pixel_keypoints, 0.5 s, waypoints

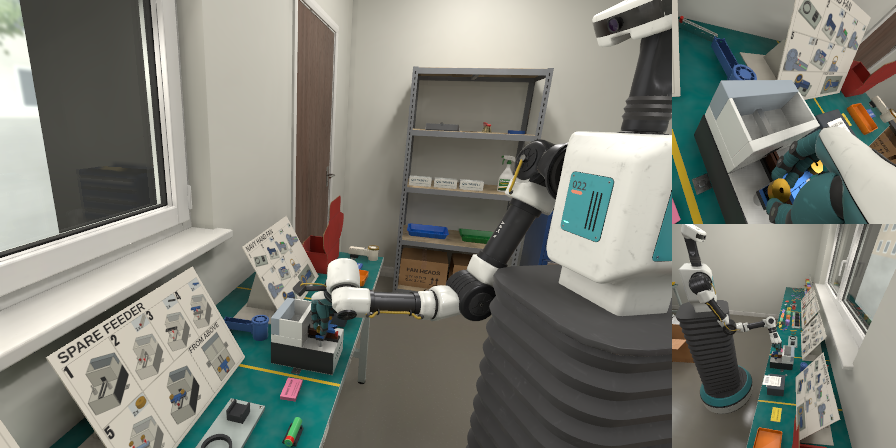R -41 283 1004, -4 96 28, -35 -27 90, 17, tips 15 32 124, 24 64 125, 6 64 125, -10 40 59, -21 40 53. Base. Camera 1424, 4 -96 -27

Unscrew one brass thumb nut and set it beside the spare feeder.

R486592501488653516480651487t501523491i498489496m500489495r500502497l500501498 B500500500
